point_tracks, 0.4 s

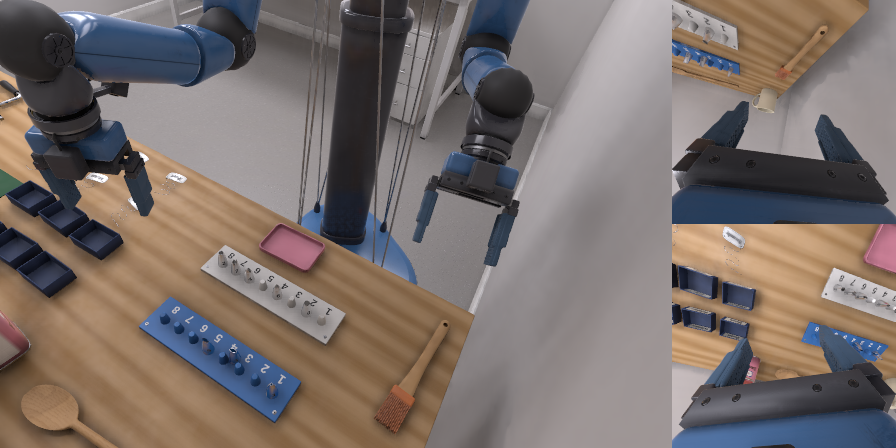R -324 -34 554, -9 67 74, 99 10 3, 94. L 168 31 548, -31 95 -2, 95 31 -11, 94. Base. Camera 593, 9 -67 -74
0: (73.0, 127.8, 0.465)
1: (66.5, 195.5, 0.552)
2: (147.7, 203.3, 0.556)
10: (480.1, 164.0, 0.550)
11: (494.1, 257.5, 0.542)
12: (414.9, 232.1, 0.554)
base: (0.000, 0.000, 0.000)

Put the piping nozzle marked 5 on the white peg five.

0: (73.6, 126.9, 0.466)
1: (66.8, 194.8, 0.552)
2: (148.1, 202.6, 0.556)
10: (480.1, 163.3, 0.551)
11: (494.2, 256.7, 0.542)
12: (415.1, 231.3, 0.555)
base: (0.022, -0.011, 0.000)
